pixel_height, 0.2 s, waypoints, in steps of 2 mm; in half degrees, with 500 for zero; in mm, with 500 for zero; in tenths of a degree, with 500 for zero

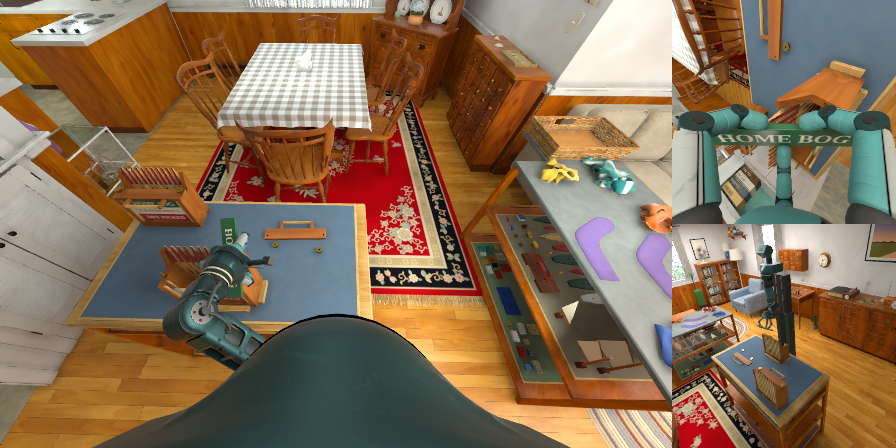R -265 561 299, -22 78 59, -41 48 -78, 44, tips 0 -28 135, 24 14 135, -31 18 141. Base. Camera 1693, 0 81 59, 100 0 0

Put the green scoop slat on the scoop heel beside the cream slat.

R223259568515477464485t500502499i496498499m510494495 B500500500
